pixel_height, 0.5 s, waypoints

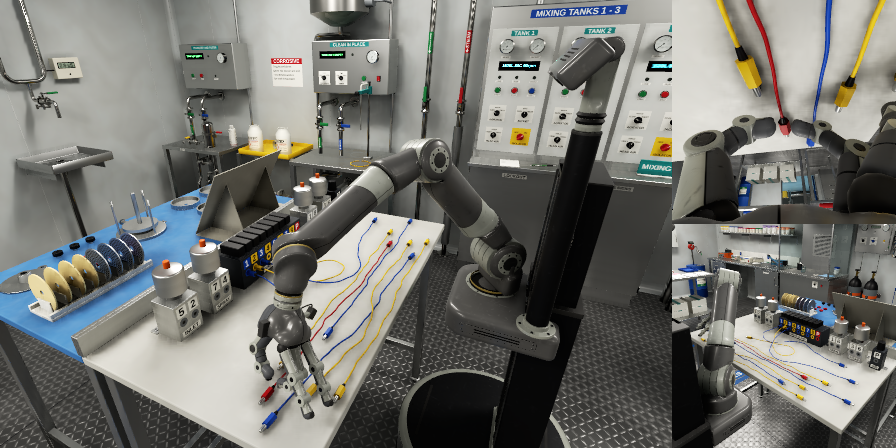R -143 647 587, -18 94 -29, 77 -4 -63, 18, tips 0 -22 157, 30 123 158, 0 19 160, -30 125 157. Base. Camera 668, -1 42 91, 100 2 0

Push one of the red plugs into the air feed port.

R274387004500500500497t500501500i500502498m500500500r500501500 B500500500
